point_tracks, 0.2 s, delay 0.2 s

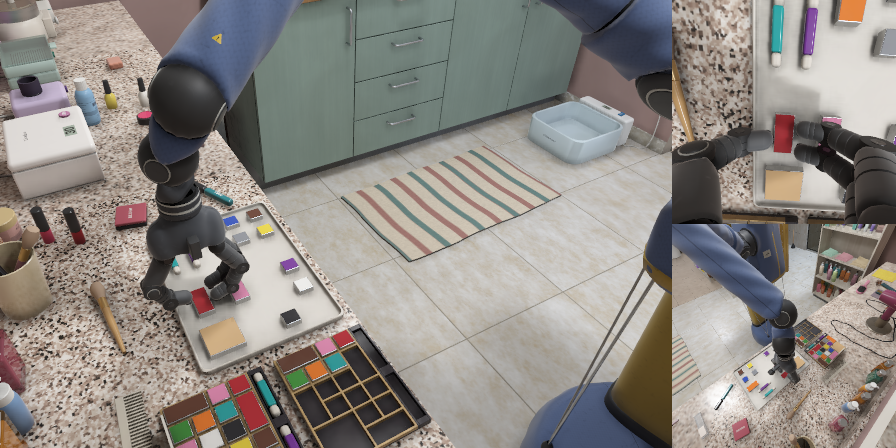R -218 116 873, 0 77 64, 88 -31 37, 25, tips 0 -24 159, 15 23 160, -15 23 160. Base. Camera 667, 0 -77 -64
0: (186.8, 238.8, 0.796)
1: (185.9, 300.0, 0.864)
2: (213.0, 290.1, 0.881)
3: (0.000, -0.024, 0.159)
4: (0.015, 0.023, 0.160)
5: (-0.015, 0.023, 0.160)
base: (0.000, 0.000, 0.000)

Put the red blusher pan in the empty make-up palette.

0: (187.8, 242.9, 0.801)
1: (189.8, 302.5, 0.870)
2: (210.6, 294.8, 0.883)
3: (0.000, -0.019, 0.159)
4: (0.015, 0.018, 0.160)
5: (-0.015, 0.018, 0.160)
